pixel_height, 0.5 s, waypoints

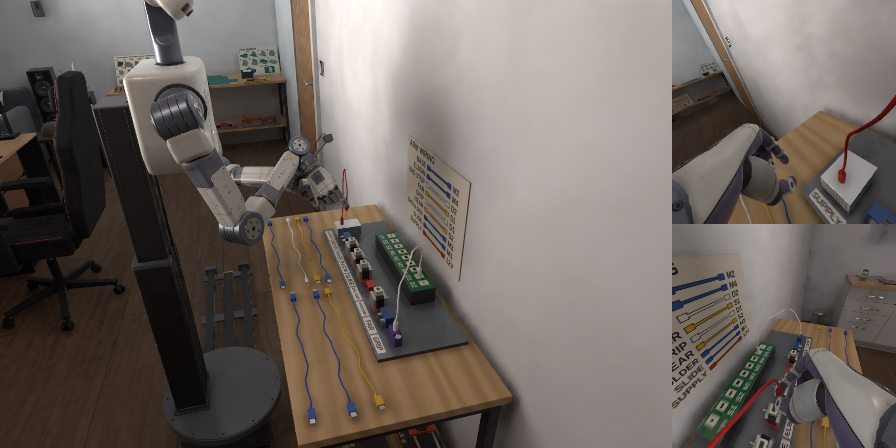R 6 613 1261, 56 82 13, 23 0 -97, 1, tips 15 36 124, 16 59 126, 7 45 63, -10 43 56, -22 41 51. L -92 719 1484, 40 91 9, -11 14 -98, 9, tips 15 -30 124, 15 -64 126, 7 -43 74, -10 -40 66, -21 -39 59. Base. Camera 850, -2 48 88, 100 4 0

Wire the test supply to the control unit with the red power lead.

R368187266499460500499t502511497i502489496m500500500r500500499l500501500 L311199137511516516500t500500500i500500500m500500499r500500500l500500500 B500500500
